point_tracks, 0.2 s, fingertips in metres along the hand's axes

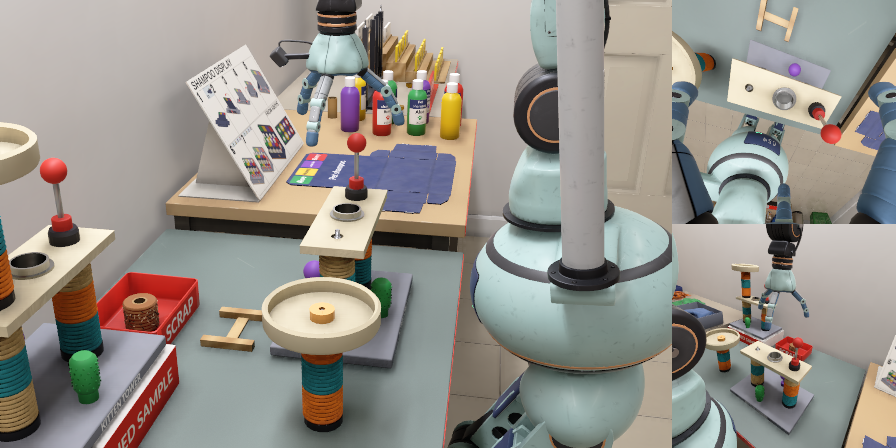R 3 -155 1229, 1 91 41, 39 -38 84, 142, tips 0 -99 135, 85 49 136, -85 49 136. Base. Camera 706, 0 -92 -40
0: (336.3, 50.2, 1.180)
1: (316.2, 140.6, 1.161)
2: (355.5, 112.7, 1.297)
3 thumb: (0.000, -0.099, 0.135)
4 index: (0.085, 0.049, 0.136)
5 middle: (-0.085, 0.049, 0.136)
base: (0.000, 0.000, 0.000)

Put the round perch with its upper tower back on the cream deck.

0: (330.7, 56.8, 1.160)
1: (332.8, 150.2, 1.135)
2: (330.2, 118.7, 1.283)
4 index: (0.085, 0.049, 0.135)
5 middle: (-0.085, 0.049, 0.135)
